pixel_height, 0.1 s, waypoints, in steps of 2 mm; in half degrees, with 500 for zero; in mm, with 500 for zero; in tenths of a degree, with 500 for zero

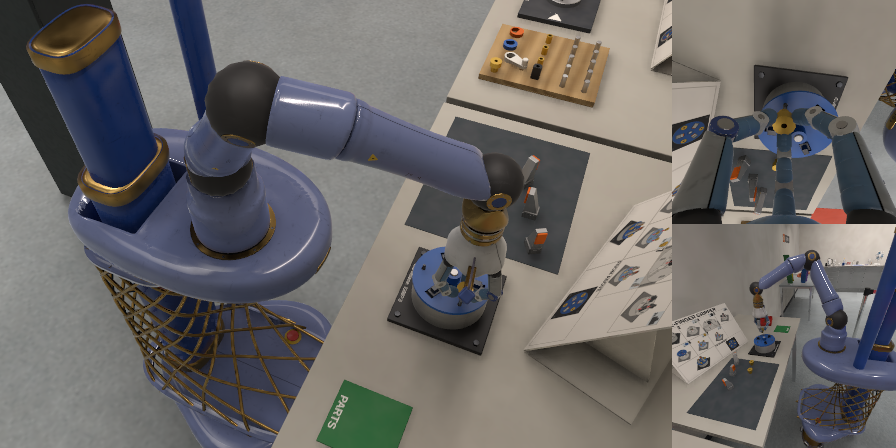R 193 848 536, 0 100 0, -68 0 73, 19, tips 0 -17 146, 15 10 146, -15 9 146. Base. Camera 1817, -1 78 62, 100 2 0

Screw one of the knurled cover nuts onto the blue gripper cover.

R463291480500500500486t500511496i488492494m511491494 B501500500
